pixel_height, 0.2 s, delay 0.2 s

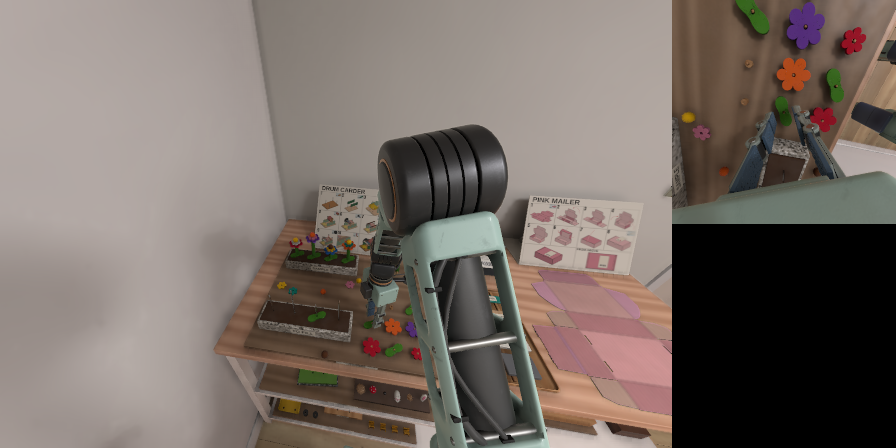R 120 651 410, 0 100 0, 34 0 -94, 31. Base. Camera 720, 0 58 82, 100 0 0

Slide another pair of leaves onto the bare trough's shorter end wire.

R372318056500501500500
